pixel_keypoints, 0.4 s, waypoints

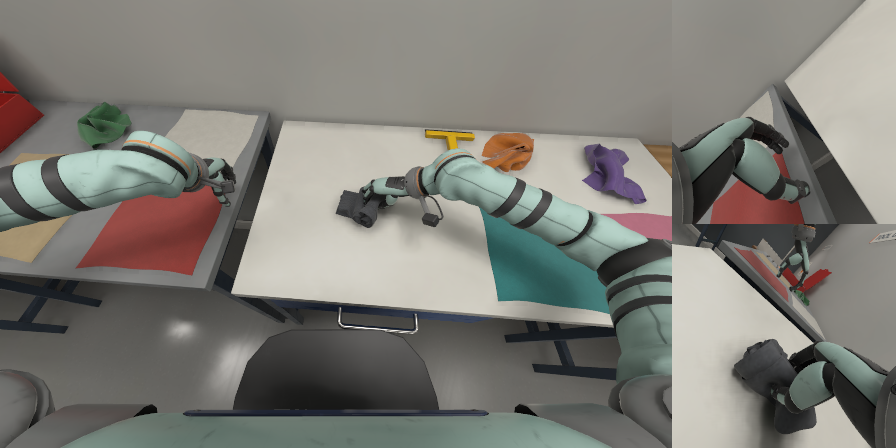R 96 -47 559, -17 42 89, -89 -45 5, 8, tips 14 33 102, 18 54 105, 2 53 105. L -242 -75 507, 0 50 87, 10 86 -50, 50, tips 13 -8 104, 18 -71 105, 4 -71 105. Base. Head 0 50. Camera 1306, 0 -50 -87

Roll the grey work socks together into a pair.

R544407472541464468533461474t504530482i499474488m501487494 L365387500390470497395430504t500500500i500498499m500499500 B500500500
